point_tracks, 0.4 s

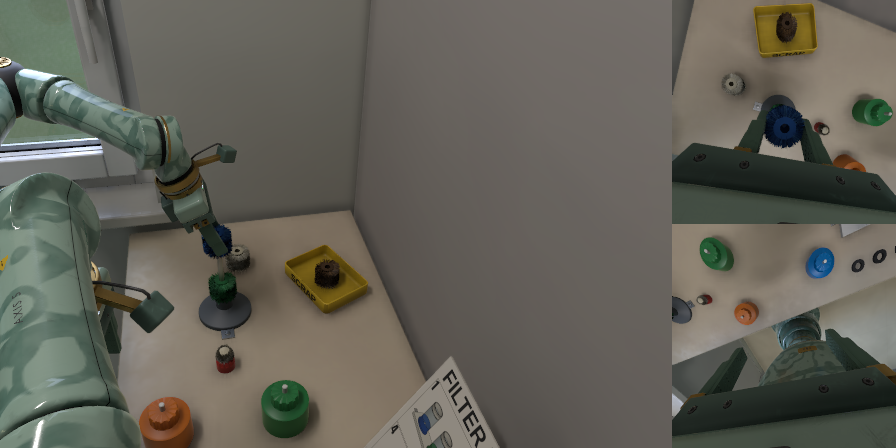R -245 169 558, -5 79 61, 8 61 -79, 110. L -205 25 945, 29 70 66, 30 58 -75, 44. Base. Camera 786, 5 -79 -61
0: (64.0, 306.6, 0.485)
1: (109.8, 339.3, 0.609)
2: (74.9, 448.7, 0.506)
10: (183.4, 186.0, 0.866)
11: (218.9, 249.0, 0.921)
12: (213.7, 226.6, 0.969)
base: (0.000, 0.000, 0.000)

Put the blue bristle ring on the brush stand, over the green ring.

0: (64.3, 306.5, 0.485)
1: (110.0, 339.3, 0.609)
2: (75.2, 448.6, 0.506)
10: (187.4, 213.8, 0.900)
11: (220.7, 271.2, 0.958)
12: (216.3, 252.0, 0.999)
